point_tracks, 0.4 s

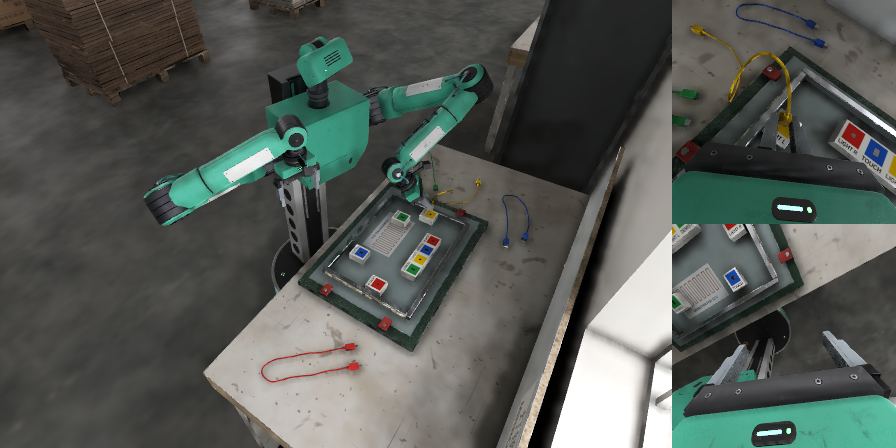R -109 -92 1140, 3 69 72, -79 45 -41, 110. L 344 -74 1414, 70 54 47, -10 72 -69, 17. Base. Camera 1053, -3 -69 -72
0: (294.1, 159.1, 1.054)
1: (316.2, 183.0, 1.167)
2: (279.7, 201.5, 1.114)
10: (408.6, 183.8, 1.358)
11: (429.0, 206.4, 1.401)
12: (428.3, 199.6, 1.426)
base: (0.000, 0.000, 0.000)

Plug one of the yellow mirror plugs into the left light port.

0: (294.2, 159.2, 1.054)
1: (316.2, 183.1, 1.167)
2: (279.7, 201.6, 1.114)
10: (409.0, 183.9, 1.358)
11: (429.2, 204.9, 1.407)
12: (428.8, 201.2, 1.421)
